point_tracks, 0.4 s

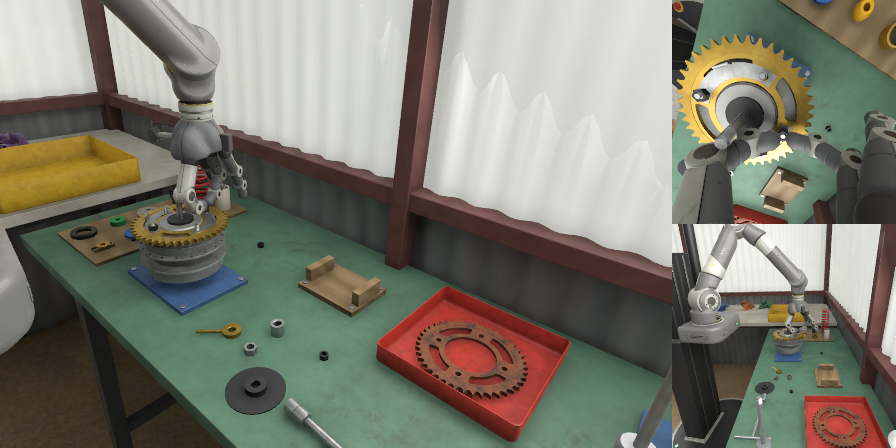R -258 -35 871, -4 90 44, 26 -41 87, 6, tips 0 -17 158, 30 110 169, 0 13 160, -30 101 174. Base. Camera 1243, 5 -90 -44
0: (198.8, 146.4, 0.818)
1: (200.9, 208.1, 0.859)
2: (207.8, 203.0, 0.882)
3: (0.000, -0.017, 0.158)
4: (0.030, 0.110, 0.169)
5: (0.000, 0.013, 0.160)
6: (-0.030, 0.101, 0.174)
base: (0.000, 0.000, 0.000)

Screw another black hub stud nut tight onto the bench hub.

0: (198.6, 146.9, 0.819)
1: (200.7, 209.3, 0.857)
2: (207.8, 202.8, 0.886)
3: (0.000, -0.021, 0.158)
4: (0.030, 0.112, 0.168)
5: (0.000, 0.017, 0.160)
6: (-0.030, 0.106, 0.171)
